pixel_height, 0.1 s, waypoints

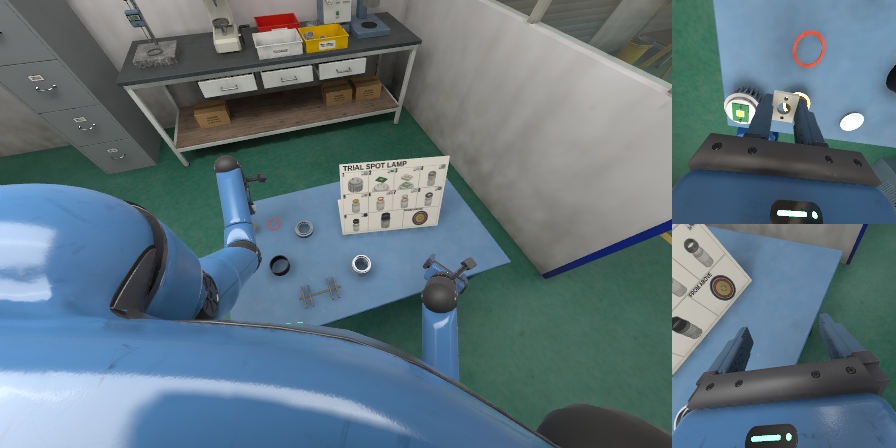R 356 689 258, 50 64 58, 75 0 -66, 94. L -349 741 533, 0 100 -1, 30 -1 -95, 32. Base. Camera 849, 0 85 53, 100 0 0

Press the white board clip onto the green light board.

R446267160499500501500 L244206106500493501469 B500500500
